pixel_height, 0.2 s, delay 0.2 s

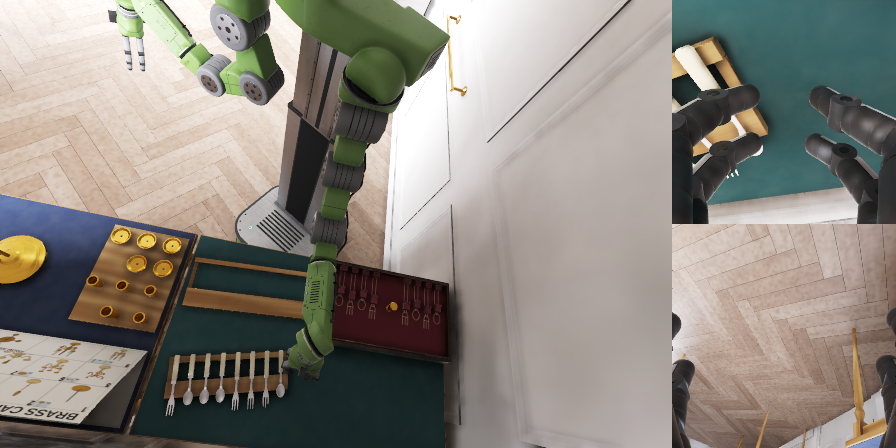R -513 839 992, -28 95 13, 33 23 -91, 126, tips 18 -74 147, 18 74 147, -18 74 147, -18 -74 147. L 128 1032 14, 0 98 -21, 95 -7 -30, 31, tips 19 23 147, 18 -23 146, -18 -23 147, -18 23 147. Base. Camera 1100, 20 88 43, 97 -22 0

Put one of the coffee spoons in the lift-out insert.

R131046260500500500500 L281373050487461509500t500500500i500499500m500500500r500500500 B500500500
